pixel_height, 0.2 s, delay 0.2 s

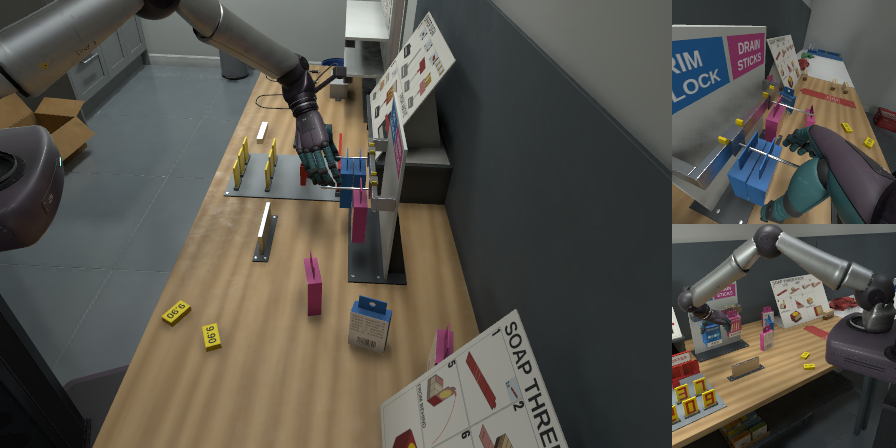R 20 531 850, 45 89 -1, -2 0 -100, 87, tips 15 -4 124, 21 98 125, 4 98 126, -12 98 122, -28 97 106. Camera 702, 2 63 77, 100 -4 0

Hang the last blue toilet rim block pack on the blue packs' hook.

R305161216490475514503t501499500i500501500m501502500r500502500l500502499
